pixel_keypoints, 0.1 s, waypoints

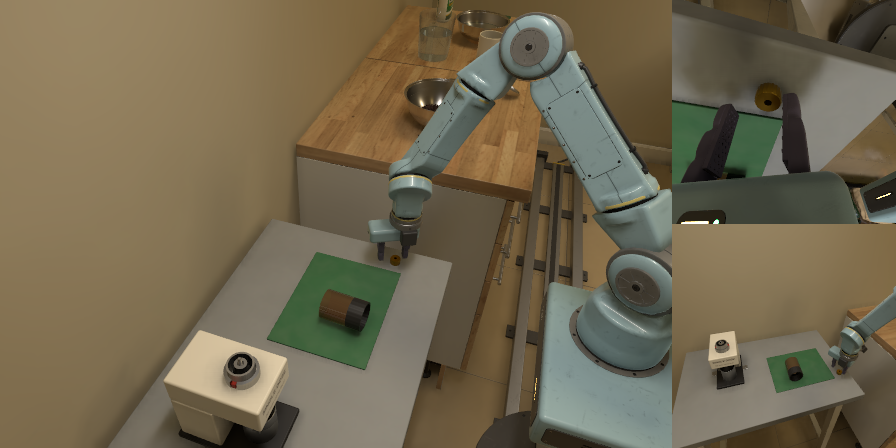R 147 63 1132, 0 76 65, 99 -8 9, 42. Base. Camera 813, 0 -76 -65

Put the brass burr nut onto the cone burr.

R567487509 B500499500
